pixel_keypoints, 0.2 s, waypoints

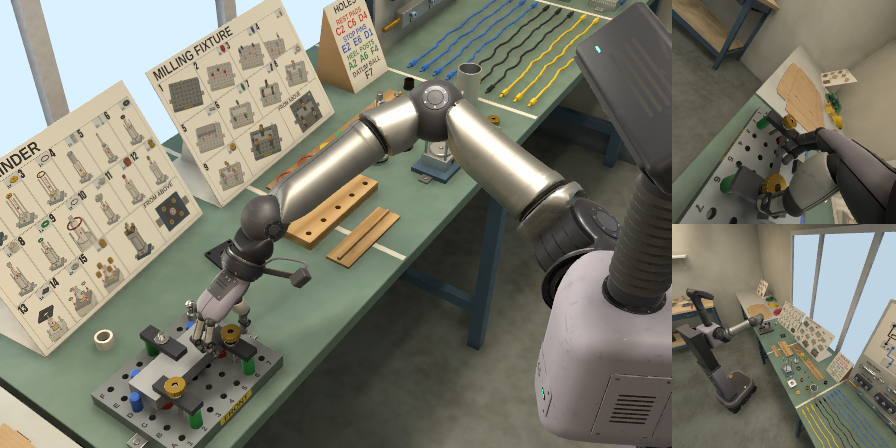R -166 175 1158, 0 76 65, -76 42 -49, 46, tips 10 6 105, 20 64 105, 5 64 105, -8 34 55. Base. Camera 1819, -1 -76 -65

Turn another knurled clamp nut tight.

R372595492395668490367693496t507507500i500500500m500500500r500500500 B500500500
